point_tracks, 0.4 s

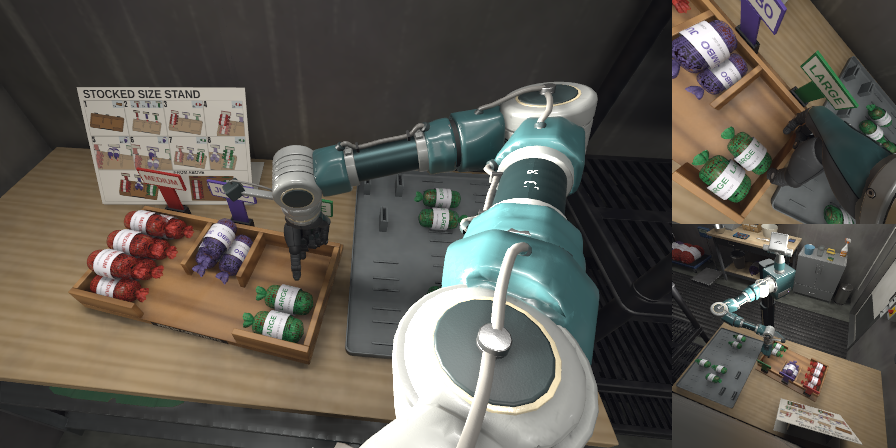R -70 75 646, -2 92 38, 6 -38 92, 41, tips 15 8 124, 15 85 126, 6 43 70, -10 41 61, -22 40 55. Base. Head -55 48. Camera 1475, 0 -67 -75
0: (297.9, 202.9, 0.600)
1: (296.5, 269.3, 0.618)
2: (301.3, 254.1, 0.674)
3: (0.015, 0.008, 0.124)
4: (0.015, 0.085, 0.126)
5: (0.006, 0.043, 0.070)
6: (-0.010, 0.041, 0.061)
7: (-0.022, 0.040, 0.055)
base: (0.000, 0.000, 0.000)
head: (-0.960, 0.838)

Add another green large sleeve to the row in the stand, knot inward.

0: (323.1, 157.9, 0.567)
1: (342.9, 224.9, 0.598)
2: (328.8, 213.6, 0.648)
5: (0.006, 0.043, 0.074)
6: (-0.010, 0.040, 0.066)
7: (-0.022, 0.040, 0.057)
head: (-0.958, 0.837)
